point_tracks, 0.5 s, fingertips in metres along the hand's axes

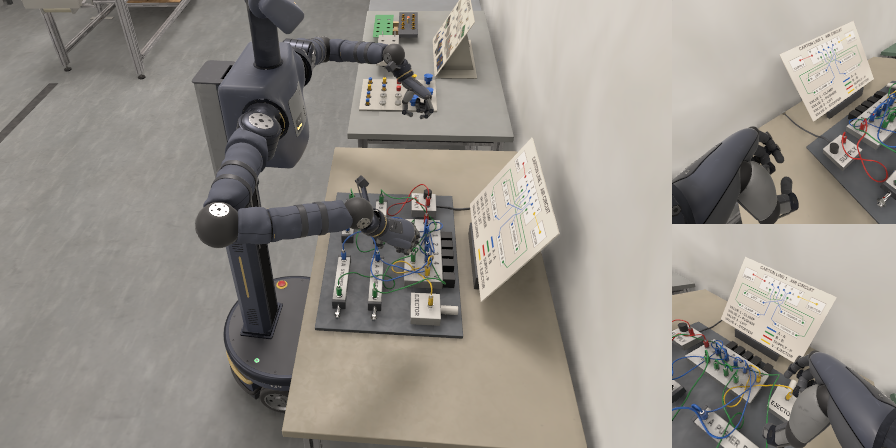R 157 52 1460, 3 49 87, 100 -7 0, 47, tips 16 5 124, 15 89 124, 6 44 74, -10 40 66, -22 39 60. L 268 -352 1908, -8 92 38, -94 -20 28, 11, tips 18 -28 106, 18 -66 108, 7 -43 74, -10 -40 66, -22 -39 59. Base. Camera 1250, -4 -75 -66
0: (399.6, 219.9, 1.356)
1: (383.3, 244.0, 1.460)
2: (409.4, 242.2, 1.460)
3 thumb: (0.016, 0.005, 0.124)
4 index: (0.015, 0.089, 0.124)
5 middle: (0.006, 0.044, 0.074)
6 ring: (-0.010, 0.040, 0.066)
7 little: (-0.022, 0.039, 0.060)
10: (419.9, 81.7, 1.863)
11: (410.5, 117.4, 1.913)
12: (419.6, 118.7, 1.904)
13 thumb: (0.018, -0.028, 0.106)
14 index: (0.018, -0.066, 0.108)
15 middle: (0.007, -0.043, 0.074)
16 ring: (-0.010, -0.040, 0.066)
17 little: (-0.022, -0.039, 0.059)
base: (0.000, 0.000, 0.000)

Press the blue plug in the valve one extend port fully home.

0: (400.4, 224.7, 1.341)
1: (384.2, 247.7, 1.447)
2: (410.8, 247.0, 1.445)
3 thumb: (0.016, 0.004, 0.124)
4 index: (0.015, 0.088, 0.124)
5 middle: (0.006, 0.044, 0.075)
7 little: (-0.021, 0.039, 0.060)
10: (420.0, 81.7, 1.863)
11: (410.6, 117.4, 1.913)
12: (419.7, 118.7, 1.904)
13 thumb: (0.018, -0.028, 0.107)
14 index: (0.018, -0.066, 0.109)
17 little: (-0.021, -0.039, 0.059)
